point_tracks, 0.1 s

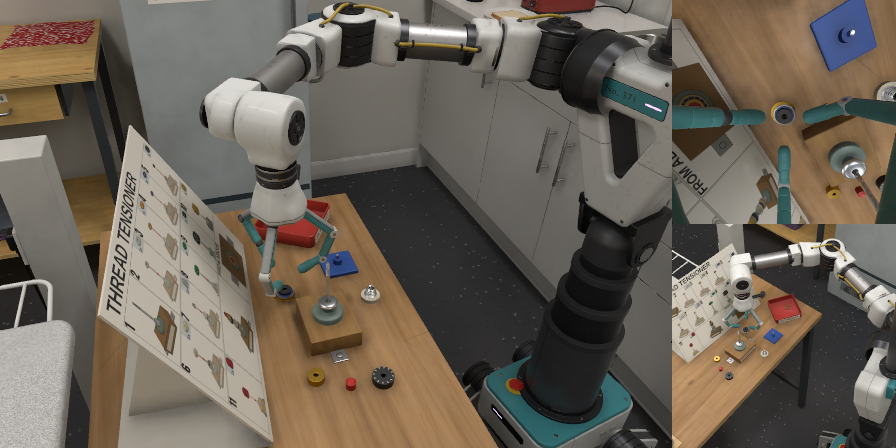R -85 100 912, 0 81 58, 74 39 -54, 46, tips 0 -29 167, 26 15 168, -25 15 168. Camera 640, 1 -81 -58
0: (279.4, 224.8, 0.842)
1: (270.0, 274.7, 0.930)
2: (297.6, 292.7, 0.894)
3: (0.000, -0.029, 0.167)
4: (0.026, 0.015, 0.168)
5: (-0.025, 0.015, 0.168)

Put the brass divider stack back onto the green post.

0: (280.3, 238.0, 0.857)
1: (270.8, 286.1, 0.944)
2: (298.0, 304.1, 0.909)
